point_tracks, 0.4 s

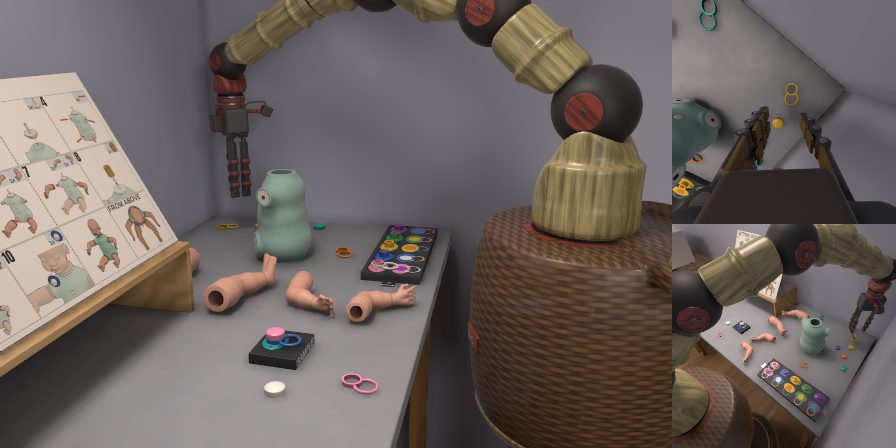R -229 -90 1450, 3 96 28, -40 -24 88, 48. Base. Camera 437, -1 -96 -29
0: (232.3, 132.4, 1.417)
1: (240.0, 187.1, 1.421)
2: (232.3, 181.5, 1.480)
base: (0.000, 0.000, 0.000)

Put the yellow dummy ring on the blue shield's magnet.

0: (225.9, 154.7, 1.443)
1: (233.4, 208.4, 1.447)
2: (225.4, 202.0, 1.506)
